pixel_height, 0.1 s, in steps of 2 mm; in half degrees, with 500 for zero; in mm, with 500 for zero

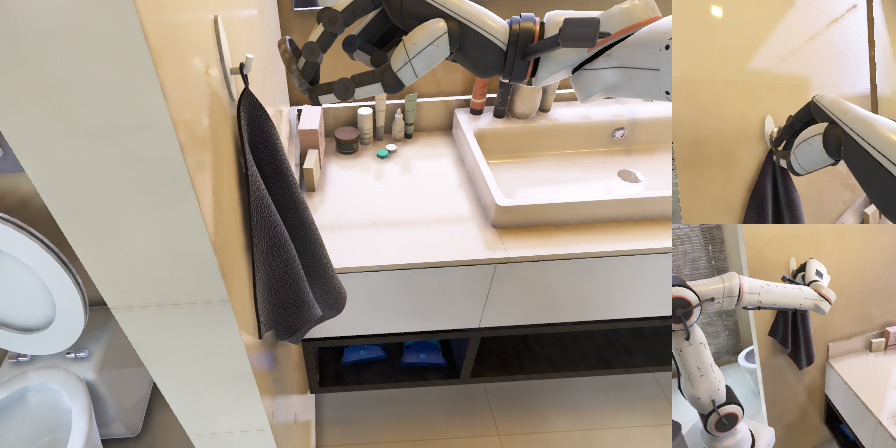R -29 230 472, -86 49 -15, -45 -60 66, 3, tips 21 53 176, 33 78 178, 8 78 177, -14 61 80, -31 59 72. Camera 1572, -3 68 73, 100 4 0

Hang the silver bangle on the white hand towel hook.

R298082670500500500497t500515496i500496499m500492496r500500500l501500500
